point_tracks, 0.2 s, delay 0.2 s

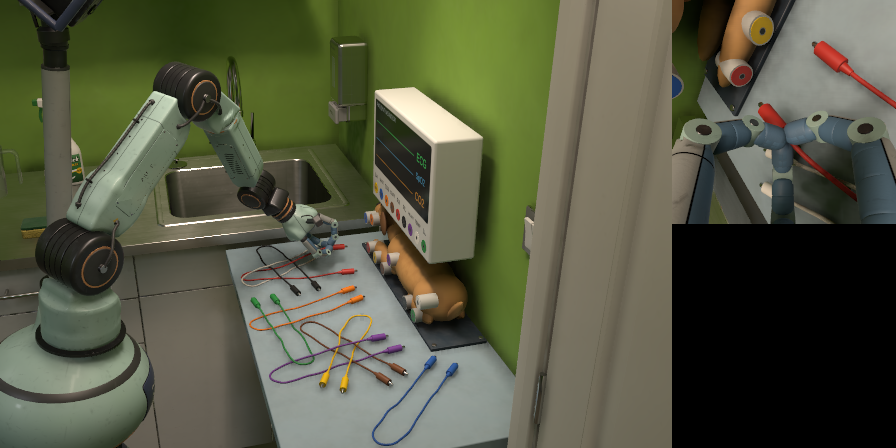R -11 58 1853, 70 56 45, -67 72 15, 1, tips 0 -6 130, 9 4 133, -9 4 133. Camera 887, -1 -90 -43
0: (295.9, 219.3, 1.799)
1: (333.5, 243.3, 1.851)
2: (327.8, 249.4, 1.854)
3: (0.000, -0.006, 0.130)
4: (0.009, 0.004, 0.133)
5: (-0.009, 0.004, 0.133)

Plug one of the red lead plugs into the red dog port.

0: (306.1, 223.5, 1.812)
1: (343.3, 246.8, 1.865)
2: (337.9, 252.6, 1.868)
3: (0.000, -0.001, 0.126)
4: (-0.005, -0.003, 0.121)
5: (0.005, -0.003, 0.121)
